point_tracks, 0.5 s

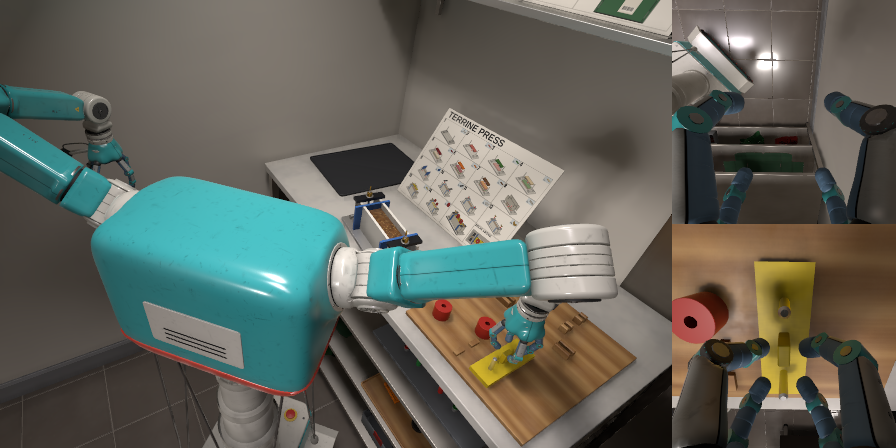R 391 277 905, -6 78 62, -24 59 -77, 37, tips 0 -25 123, 26 0 123, 0 25 123, -26 0 123. L -615 -118 1120, -7 78 62, -97 -20 15, 89, tips 0 51 123, 51 0 123, 0 -51 123, -51 0 123. Base. Camera 831, 6 -78 -62
0: (528.9, 312.2, 0.830)
1: (508.3, 336.4, 0.927)
2: (510.7, 357.5, 0.883)
3: (0.000, -0.025, 0.123)
4: (0.026, 0.000, 0.123)
5: (0.000, 0.025, 0.123)
6: (-0.026, 0.000, 0.123)
10: (100.8, 141.2, 1.046)
11: (96.2, 176.8, 1.129)
12: (131.0, 184.1, 1.112)
13: (0.000, 0.051, 0.123)
14: (0.051, 0.000, 0.123)
15: (0.000, -0.051, 0.123)
16: (-0.051, 0.000, 0.123)
base: (0.000, 0.000, 0.000)

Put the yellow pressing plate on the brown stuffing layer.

0: (524.8, 319.4, 0.845)
1: (505.3, 344.1, 0.938)
2: (507.0, 361.7, 0.902)
3: (0.000, -0.019, 0.122)
4: (0.022, 0.000, 0.123)
5: (0.000, 0.021, 0.123)
6: (-0.022, 0.000, 0.123)
10: (100.9, 141.2, 1.046)
11: (96.2, 176.8, 1.129)
12: (131.2, 184.1, 1.112)
13: (0.000, 0.052, 0.123)
14: (0.052, 0.000, 0.123)
15: (0.000, -0.052, 0.123)
16: (-0.052, 0.000, 0.123)
